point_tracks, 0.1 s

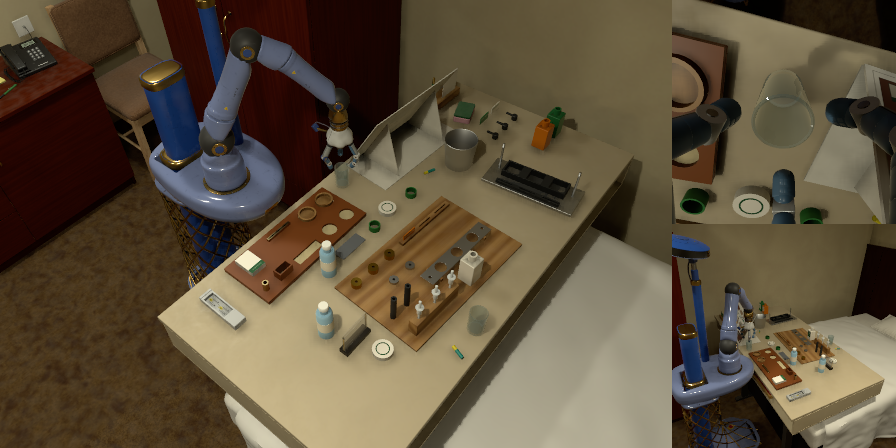R 17 -216 2018, 4 66 75, 84 -43 33, 66, tips 0 -41 146, 35 20 146, -35 20 147. Base. Camera 2332, -5 -67 -74
0: (338.5, 132.1, 1.928)
1: (329.3, 164.6, 2.003)
2: (350.4, 154.6, 2.032)
3: (0.000, -0.041, 0.146)
4: (0.035, 0.020, 0.146)
5: (-0.035, 0.020, 0.147)
base: (0.000, 0.000, 0.000)

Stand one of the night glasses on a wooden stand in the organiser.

0: (339.1, 138.6, 1.947)
1: (329.9, 170.5, 2.022)
2: (350.9, 160.6, 2.050)
4: (0.036, 0.020, 0.146)
5: (-0.036, 0.020, 0.147)
